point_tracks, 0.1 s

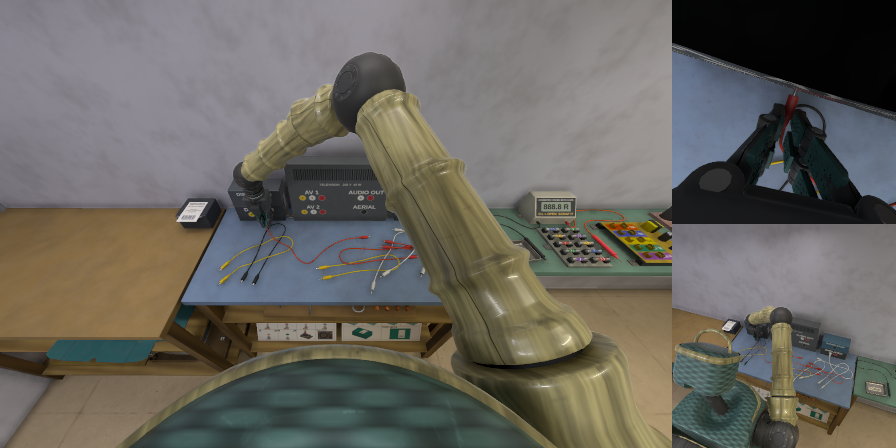R -276 -14 891, 1 61 80, 100 -1 0, 11. Base. Head 0 46. Camera 682, 0 -70 -72
0: (257.0, 198.4, 0.796)
1: (261.7, 219.4, 0.891)
2: (269.5, 219.3, 0.891)
base: (0.000, 0.000, 0.000)
head: (-0.003, 0.801)

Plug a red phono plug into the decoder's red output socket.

0: (257.7, 197.3, 0.800)
1: (263.5, 217.7, 0.897)
2: (268.5, 217.7, 0.897)
